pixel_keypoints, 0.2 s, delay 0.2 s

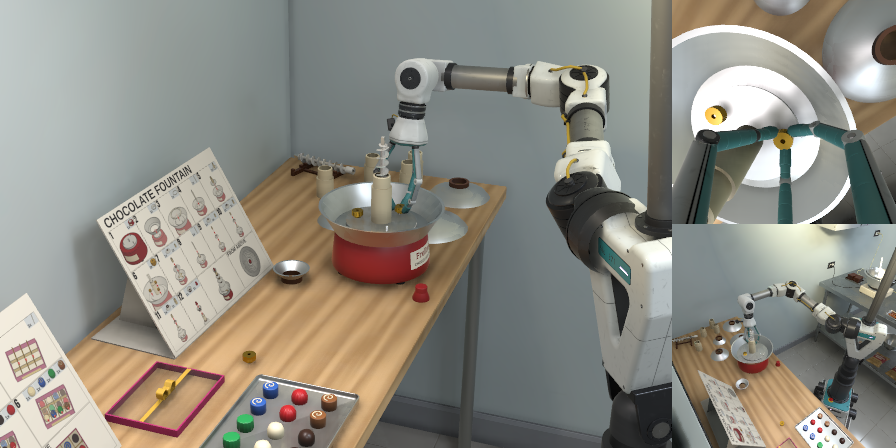R 143 -39 2374, -10 96 27, 99 11 -3, 17, tips 0 -15 198, 13 5 198, -14 10 198. Base. Camera 1078, 0 -91 -42

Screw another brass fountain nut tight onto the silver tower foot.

R575399493560469503566476496t500504499i492499498m506493498 B500500500
